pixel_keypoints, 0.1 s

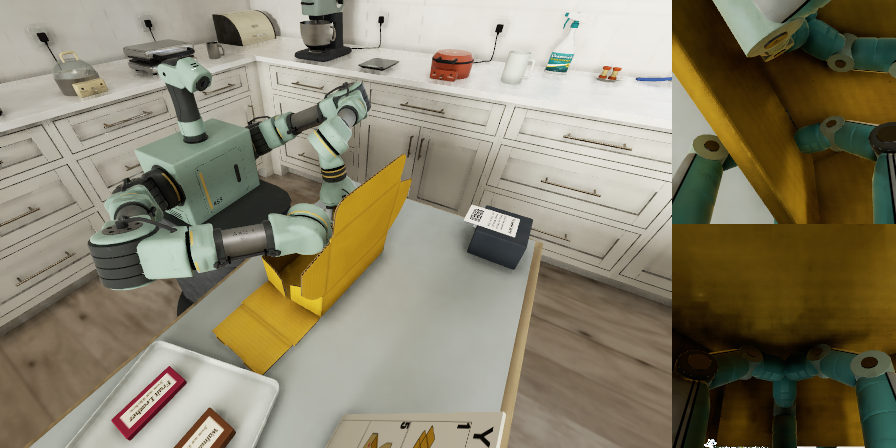R 46 54 754, 43 19 88, -48 -78 40, 0, tips 0 -7 133, 7 4 133, -6 4 133. L 23 11 813, 17 83 54, -62 51 -60, 6, tips 0 17 131, -2 -4 132, -12 -4 131. Base. Camera 555, -1 -76 -64

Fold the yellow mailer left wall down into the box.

R499518510522535507516522511t500503499i497498498m503499497 L500446502504510498512501504t500485490i480516477m522510482 B500500500
